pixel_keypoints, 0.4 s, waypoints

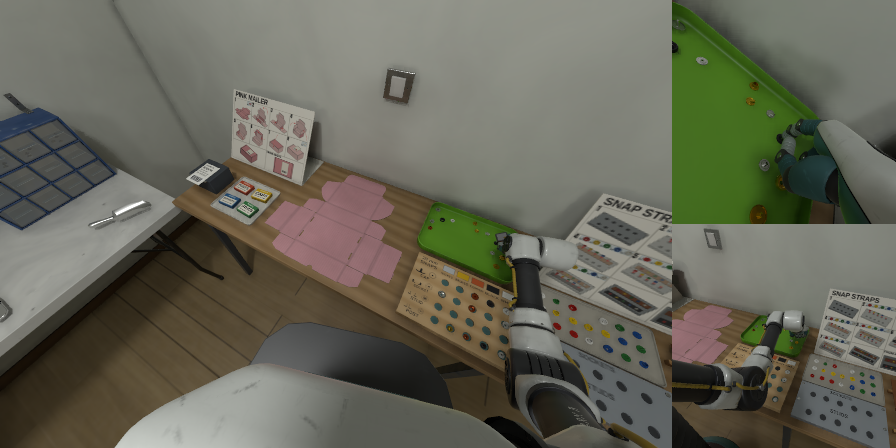R 560 108 758, 0 60 80, 48 -70 53, 0, tips 33 78 95, 29 109 121, 5 40 64, -10 38 59, -22 38 55. Base. Camera 1498, -1 -60 -80

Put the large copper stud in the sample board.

R684495492660531493661524493t500500500i500501500m500500500r500500501l501500500 B500500500
